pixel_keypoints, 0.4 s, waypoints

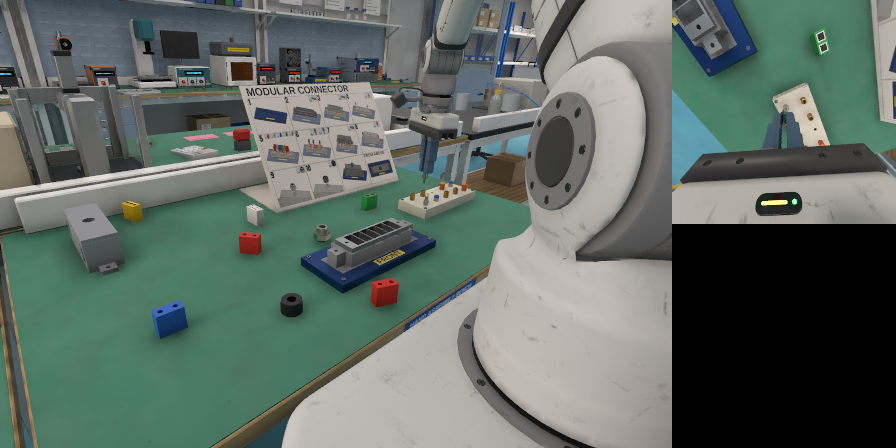R 202 -128 831, -4 90 43, -37 -41 83, 7. Base. Camera 346, 4 -91 -42

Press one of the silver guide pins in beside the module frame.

R578348345572445356566440353 B500500500
